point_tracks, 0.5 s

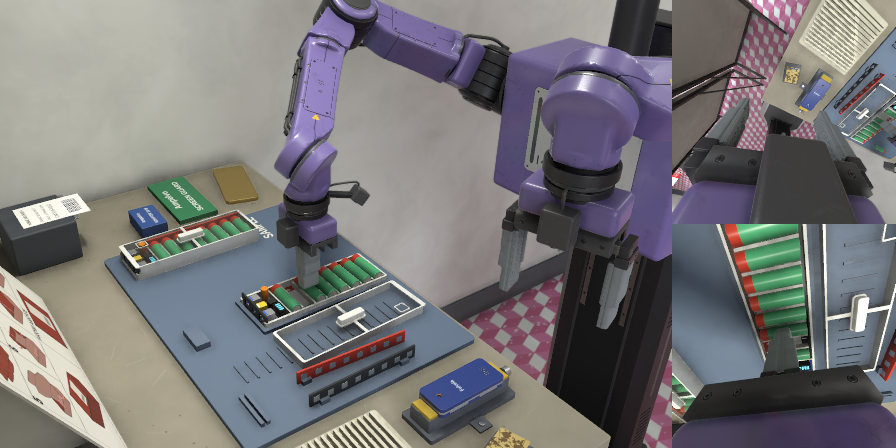R -44 86 1159, 0 86 51, 57 42 -70, 0. L 226 71 745, 0 86 51, -80 -31 52, 94. Base. Camera 1505, 0 -86 -51
0: (306.0, 211.5, 1.097)
1: (303.8, 273.9, 1.166)
2: (310.7, 279.9, 1.152)
10: (576.3, 188.3, 0.684)
11: (504.9, 273.0, 0.774)
12: (611.6, 312.8, 0.715)
base: (0.000, 0.000, 0.000)

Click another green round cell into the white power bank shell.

0: (305.8, 224.1, 1.109)
1: (303.7, 285.2, 1.177)
2: (310.5, 291.2, 1.163)
base: (0.000, 0.000, -0.001)
